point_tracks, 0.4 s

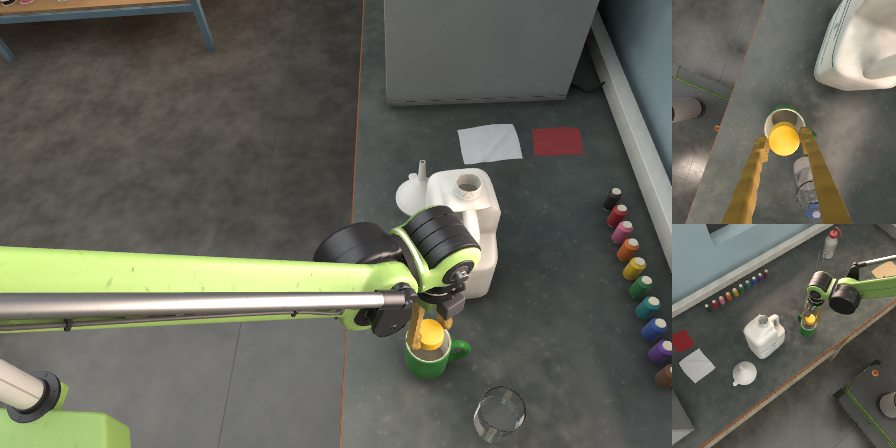R 152 173 809, 11 57 81, 84 -48 23, 46. Camera 921, -11 -57 -81
0: (432.3, 295.3, 0.712)
1: (412.0, 339.6, 0.801)
2: (444.4, 318.1, 0.817)

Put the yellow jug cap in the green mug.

0: (431.8, 301.3, 0.733)
1: (414.3, 342.3, 0.824)
2: (441.5, 324.2, 0.837)
